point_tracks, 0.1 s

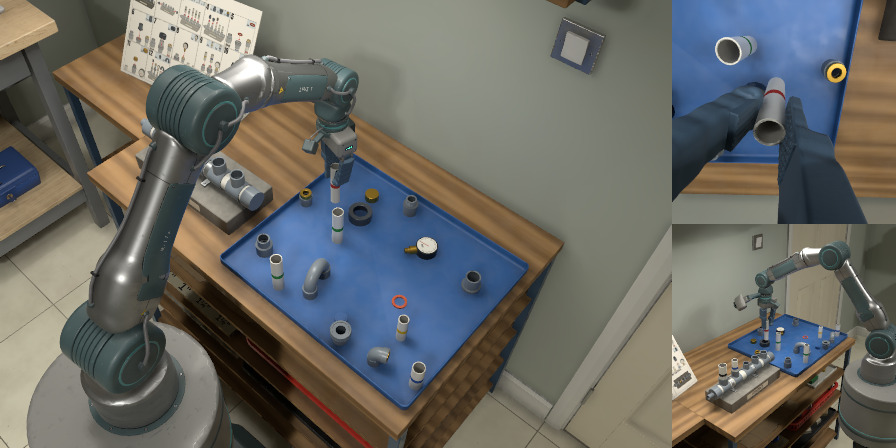R -6 -113 1451, 0 63 78, -54 -66 53, 20. Base. Camera 1209, 1 -63 -78
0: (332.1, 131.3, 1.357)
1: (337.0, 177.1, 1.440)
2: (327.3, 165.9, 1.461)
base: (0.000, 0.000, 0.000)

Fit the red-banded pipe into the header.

0: (305.8, 118.7, 1.357)
1: (309.1, 162.7, 1.445)
2: (304.9, 156.9, 1.456)
